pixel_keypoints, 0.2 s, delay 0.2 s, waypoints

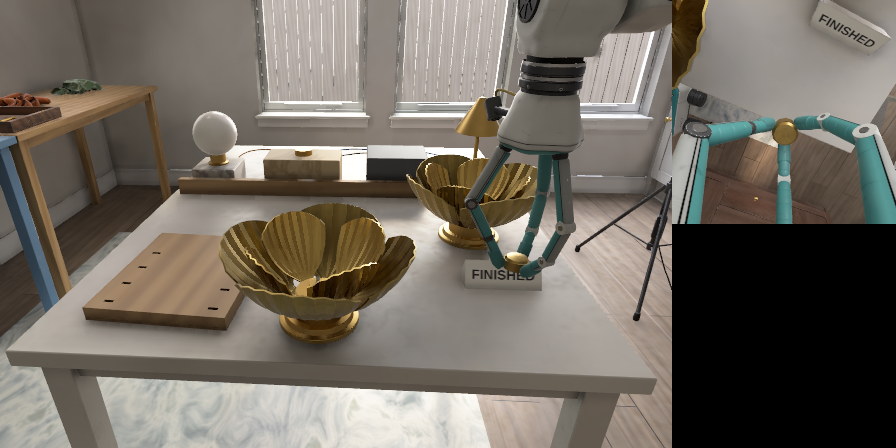R 220 45 550, 1 90 44, 98 7 -16, 24, tips 0 -18 199, 16 10 199, -16 9 199. Base. Camera 418, -1 -90 -43

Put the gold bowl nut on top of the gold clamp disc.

R608364525590510501606500543t500507498i489494496m511494496 B500500500
